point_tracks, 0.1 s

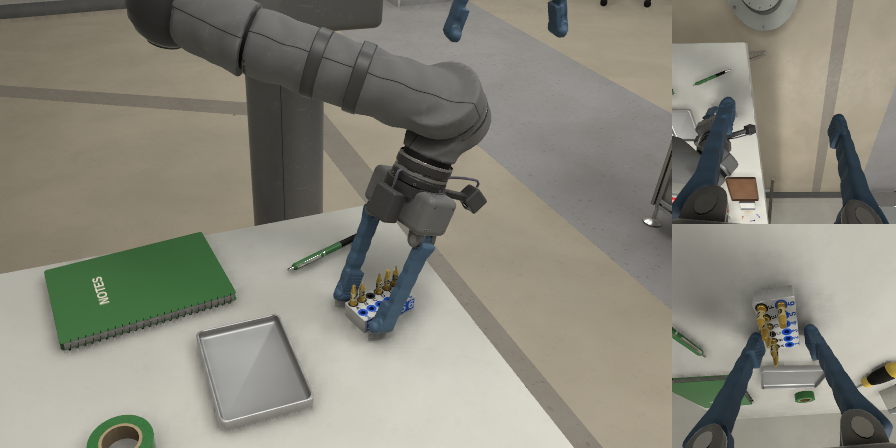R 35 96 800, -34 89 31, 58 46 -67, 54. L 212 -245 834, -2 83 56, 98 -9 16, 124. Camera 552, 2 -83 -56
0: (401.9, 214.1, 0.762)
1: (345.9, 287.0, 0.825)
2: (383.9, 320.6, 0.775)
10: (521.9, -76.8, 0.766)
11: (558.8, 24.7, 0.845)
12: (449.9, 29.2, 0.822)

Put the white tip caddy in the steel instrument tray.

0: (391.7, 213.2, 0.749)
1: (345.1, 286.3, 0.821)
2: (383.1, 320.1, 0.772)
10: (527.1, -62.6, 0.754)
11: (544.5, 36.9, 0.845)
12: (455.5, 38.7, 0.815)
